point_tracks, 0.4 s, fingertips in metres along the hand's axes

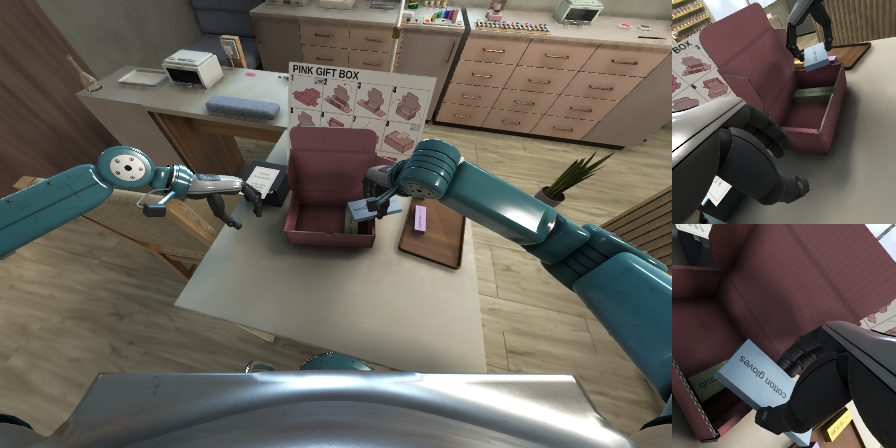R 94 -49 548, 0 56 83, -29 -79 54, 51, tips 15 14 124, 21 80 126, 4 80 125. L -209 -15 526, 26 68 68, -75 59 -30, 36, tips 15 -21 124, 21 -72 126, 4 -73 125. Base. Head 0 56. Camera 1321, 0 -56 -83
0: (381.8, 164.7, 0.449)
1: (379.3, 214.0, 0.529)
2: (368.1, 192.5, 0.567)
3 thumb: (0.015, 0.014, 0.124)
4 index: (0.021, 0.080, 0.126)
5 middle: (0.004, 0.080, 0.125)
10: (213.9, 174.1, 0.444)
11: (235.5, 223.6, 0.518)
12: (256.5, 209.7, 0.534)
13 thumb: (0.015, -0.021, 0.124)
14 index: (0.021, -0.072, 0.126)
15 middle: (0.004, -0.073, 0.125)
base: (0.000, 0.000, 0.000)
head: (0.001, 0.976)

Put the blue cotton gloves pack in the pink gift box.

0: (327.4, 161.1, 0.455)
1: (329.1, 208.2, 0.539)
2: (329.1, 190.7, 0.570)
3 thumb: (0.015, 0.024, 0.124)
4 index: (0.021, 0.072, 0.125)
5 middle: (0.004, 0.076, 0.125)
10: (213.9, 174.1, 0.444)
11: (235.5, 223.7, 0.518)
12: (256.5, 209.7, 0.534)
head: (-0.001, 0.976)
